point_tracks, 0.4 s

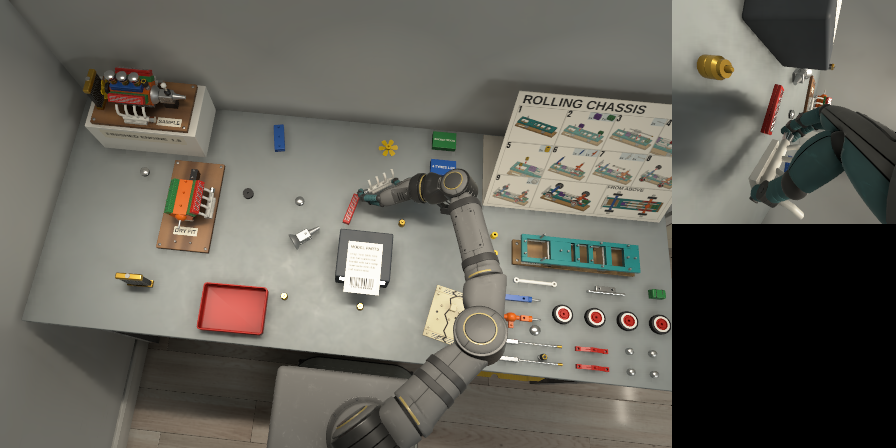R 101 -87 1195, -33 -37 87, -88 44 -15, 68, tips 13 2 105, 18 82 106, 3 82 105. Base. Camera 1153, 0 -31 -95
0: (400.6, 203.4, 1.091)
1: (394.0, 178.2, 1.201)
2: (361.6, 194.3, 1.188)
3: (0.013, 0.002, 0.105)
4: (0.018, 0.082, 0.106)
5: (0.003, 0.082, 0.105)
base: (0.000, 0.000, 0.000)

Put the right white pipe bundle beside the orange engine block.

0: (399.7, 203.3, 1.091)
1: (390.6, 179.4, 1.200)
2: (363.7, 192.8, 1.190)
3: (0.013, 0.012, 0.105)
4: (0.018, 0.076, 0.107)
5: (0.003, 0.079, 0.105)
base: (0.001, 0.095, -0.002)
